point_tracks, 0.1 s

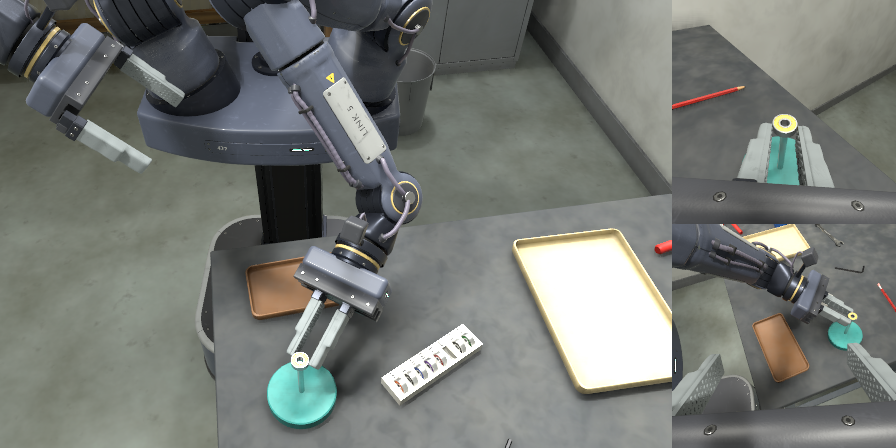R -205 -111 679, 76 51 41, -13 73 -67, 110. L -35 157 728, -47 85 -24, -86 -38 34, 21. Camera 730, 1 -68 -74
0: (54.2, 59.8, 0.630)
1: (172.4, 91.6, 0.722)
2: (134.7, 163.0, 0.635)
10: (351.3, 266.1, 0.757)
11: (292.0, 344.3, 0.735)
12: (320.2, 359.3, 0.721)

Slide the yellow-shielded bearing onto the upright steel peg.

0: (54.1, 59.7, 0.630)
1: (172.4, 91.7, 0.722)
2: (134.6, 163.0, 0.635)
10: (350.6, 268.4, 0.760)
11: (298.5, 349.9, 0.736)
12: (312.6, 357.4, 0.729)
